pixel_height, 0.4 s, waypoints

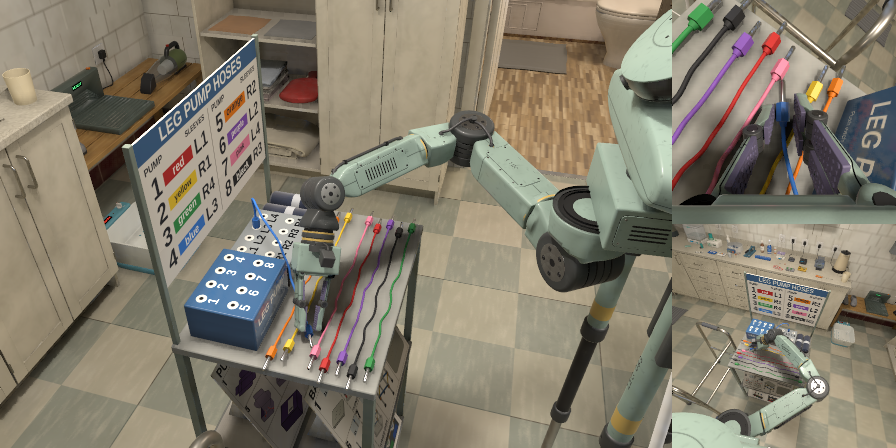R -58 832 788, -11 79 -61, -94 -28 -19, 22. Camera 858, 0 60 80, 100 1 0

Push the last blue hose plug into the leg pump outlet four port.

R308320024500500500490
